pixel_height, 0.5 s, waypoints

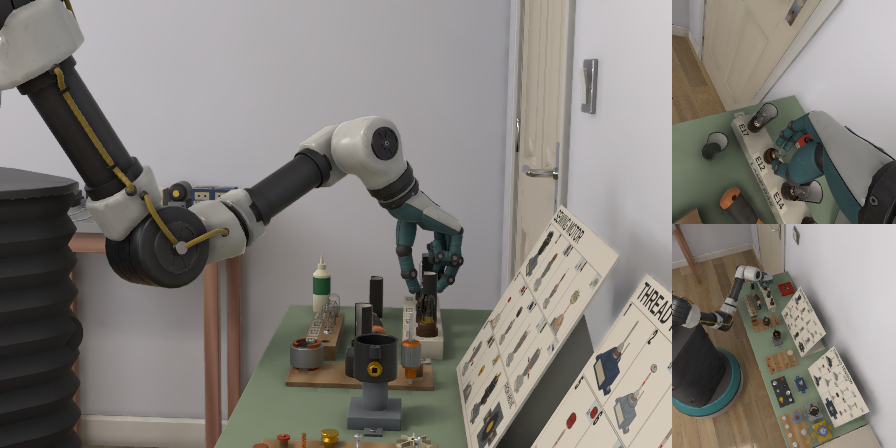R 128 289 1351, 0 100 0, 88 0 47, 20, tips 15 29 124, 24 65 126, 6 64 125, -10 41 64, -21 39 59. Base. Camera 357, 0 15 99, 100 -1 0

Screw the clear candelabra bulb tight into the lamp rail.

R426281067501393501501t500499500i501500500m500499500r500499502l500500501 B500500500
